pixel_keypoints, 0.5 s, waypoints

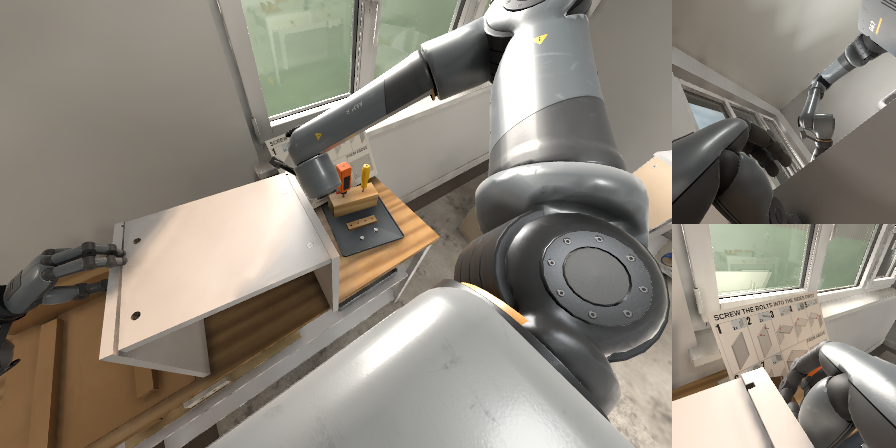R -91 -101 667, -44 38 81, 39 -74 55, 0, tips 13 45 105, 24 52 109, 6 44 68, -13 41 61. L -416 88 447, 70 -7 71, -43 75 50, 52, tips 14 -11 124, 27 -80 125, 6 -80 124, -13 -40 67. Base. Head -33 54. Camera 1518, 0 -60 -80

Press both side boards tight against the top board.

R479409497463449499467442499t504497501i500499499m500500500r500500500 L183589517287577502286548516t503481498i500500500m500500500r500500500 B500500500
